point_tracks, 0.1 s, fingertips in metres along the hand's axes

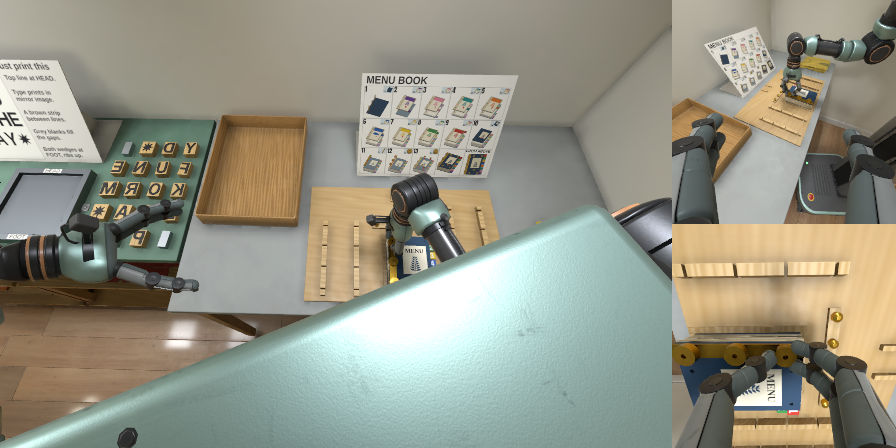R 154 45 804, 0 44 90, -1 -90 44, 13, tips 0 -16 145, 12 16 146, -12 13 146. L -256 33 497, 80 -7 59, 37 83 -41, 126, tips 0 75 145, 12 -74 147, -12 -74 147. Base. Camera 816, 0 -44 -90
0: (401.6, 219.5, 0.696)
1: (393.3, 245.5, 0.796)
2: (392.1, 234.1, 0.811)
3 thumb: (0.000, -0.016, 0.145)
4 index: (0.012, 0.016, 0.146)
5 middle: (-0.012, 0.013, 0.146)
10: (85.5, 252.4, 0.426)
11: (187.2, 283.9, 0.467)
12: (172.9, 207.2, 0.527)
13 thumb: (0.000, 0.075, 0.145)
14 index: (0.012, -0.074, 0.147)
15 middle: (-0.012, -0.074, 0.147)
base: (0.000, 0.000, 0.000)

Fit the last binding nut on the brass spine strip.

0: (401.2, 219.6, 0.696)
1: (390.9, 242.9, 0.800)
2: (393.9, 236.8, 0.808)
3 thumb: (0.000, 0.002, 0.137)
4 index: (0.012, 0.004, 0.142)
5 middle: (-0.012, -0.003, 0.139)
10: (85.6, 252.4, 0.426)
11: (187.3, 283.9, 0.467)
12: (173.0, 207.2, 0.527)
